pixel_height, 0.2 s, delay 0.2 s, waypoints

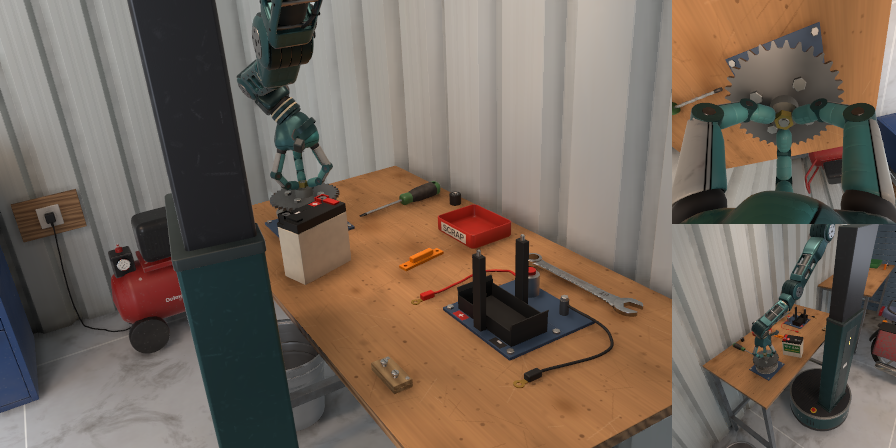R -122 478 1268, 1 100 0, -93 0 38, 23, tips 0 -20 136, 17 10 136, -17 10 136. Base. Camera 573, -4 41 91, 99 11 0

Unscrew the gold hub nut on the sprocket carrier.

R302186094500500500494t500505500i496498500m504498500 B500500499
